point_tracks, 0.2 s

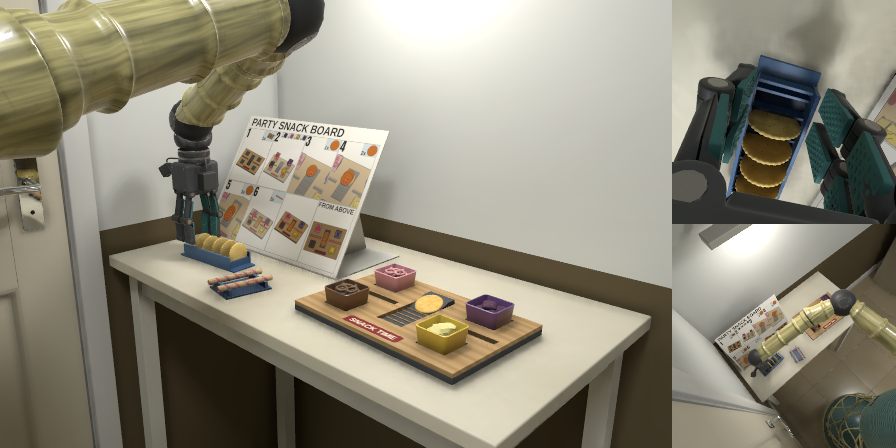R -287 15 1288, 0 96 27, 65 -20 73, 52. Base. Camera 417, 0 -96 -27
0: (194.2, 173.5, 1.256)
1: (183.2, 233.8, 1.262)
2: (211.3, 226.5, 1.315)
base: (0.000, 0.000, 0.000)

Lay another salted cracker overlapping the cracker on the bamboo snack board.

0: (194.4, 176.7, 1.257)
1: (183.4, 236.9, 1.264)
2: (211.5, 229.6, 1.316)
